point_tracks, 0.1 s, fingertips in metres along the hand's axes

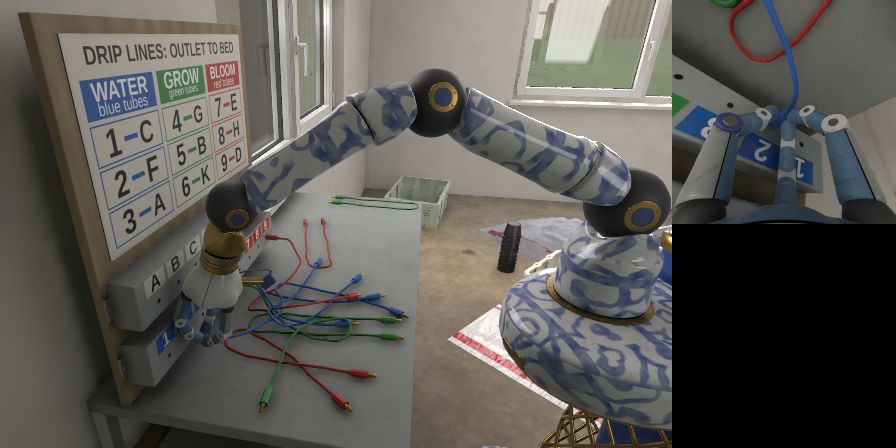R -225 186 723, -31 84 44, -9 44 -90, 7, tips 0 -15 147, 10 7 144, -2 7 142. Base. Camera 529, 0 -92 -40
0: (214.4, 277.6, 0.670)
1: (204.1, 328.3, 0.735)
2: (198.2, 339.0, 0.711)
3 thumb: (0.000, -0.015, 0.147)
4 index: (0.010, 0.007, 0.144)
5 middle: (-0.002, 0.007, 0.142)
base: (0.000, 0.000, 0.000)

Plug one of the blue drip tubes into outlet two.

0: (216.1, 278.2, 0.670)
1: (200.5, 325.4, 0.737)
2: (193.3, 338.0, 0.709)
3 thumb: (0.000, 0.010, 0.133)
4 index: (-0.014, -0.008, 0.126)
5 middle: (0.014, -0.008, 0.127)
